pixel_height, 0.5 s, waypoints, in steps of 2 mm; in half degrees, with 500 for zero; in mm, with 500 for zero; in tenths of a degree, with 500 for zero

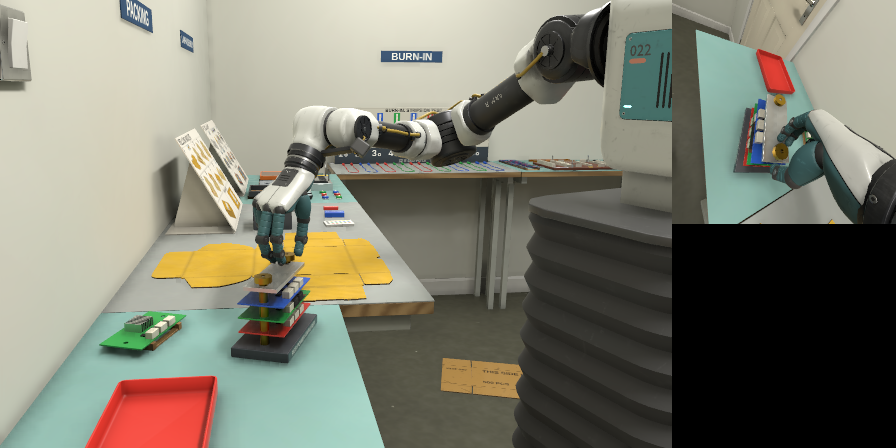R -78 259 923, 1 100 1, -59 1 -81, 36, tips 15 21 124, 24 72 126, 6 73 125, -10 41 61, -22 40 56. Base. Camera 1190, 0 22 97, 100 0 0

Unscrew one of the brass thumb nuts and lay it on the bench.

R286251466500599501500t500500500i500501500m500500500r500499504l500499504 B500500500
